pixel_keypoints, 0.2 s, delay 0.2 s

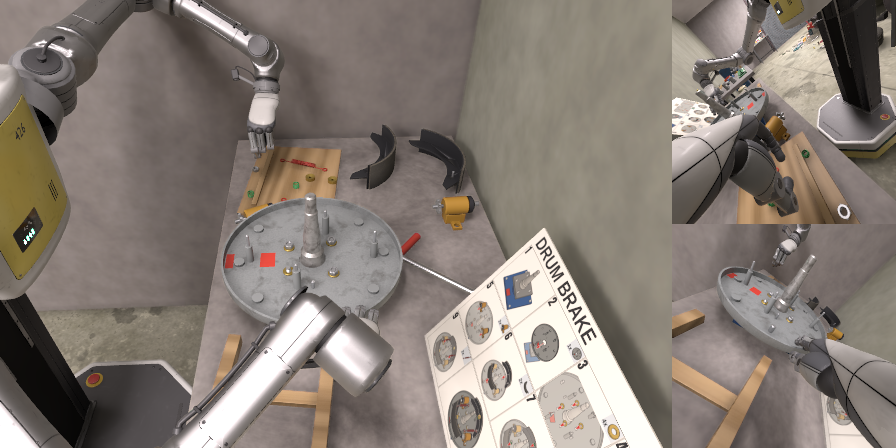R 20 242 829, 0 75 66, 12 -66 75, 39, tips 31 105 101, 29 155 105, 5 165 111, -19 156 105. L -192 -184 1286, 0 76 65, 7 -65 76, 13, tips 16 -30 122, 18 -72 124, 7 -47 80, -11 -43 71. Base. Camera 804, 0 -76 -65

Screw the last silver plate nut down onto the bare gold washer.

R513650503509738503513696499t500500500i500500500m500498502r500500501 L414339560419394554419401559t500500500i500500500m500500499r500499499 B500500500
